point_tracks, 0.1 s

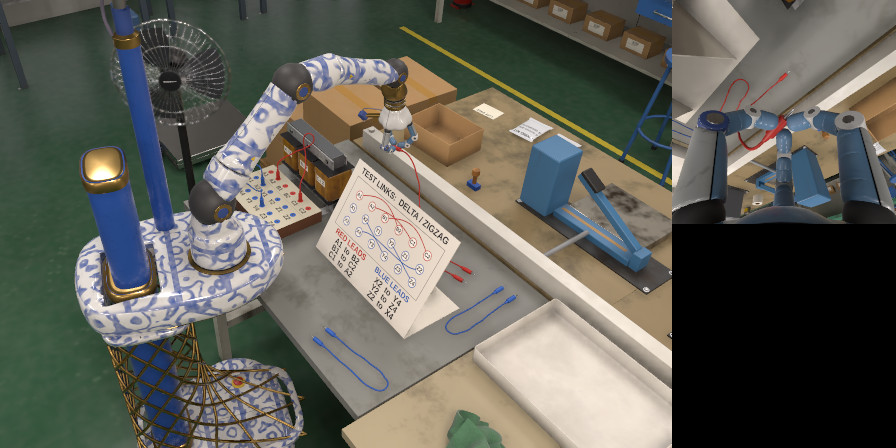R 173 -219 1933, 8 70 71, 60 -61 53, 11, tips 0 -16 132, 11 6 132, -10 6 132. Base. Camera 1359, 1 -76 -65
0: (394.2, 112.9, 1.848)
1: (392.1, 149.8, 1.925)
2: (398.0, 143.9, 1.942)
3: (0.000, -0.016, 0.132)
4: (0.011, 0.006, 0.132)
5: (-0.010, 0.006, 0.132)
base: (0.000, 0.000, 0.000)

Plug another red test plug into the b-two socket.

0: (389.9, 98.0, 1.820)
1: (390.7, 133.6, 1.904)
2: (394.6, 129.5, 1.913)
3: (0.000, -0.011, 0.129)
4: (0.010, 0.003, 0.131)
5: (-0.008, 0.002, 0.129)
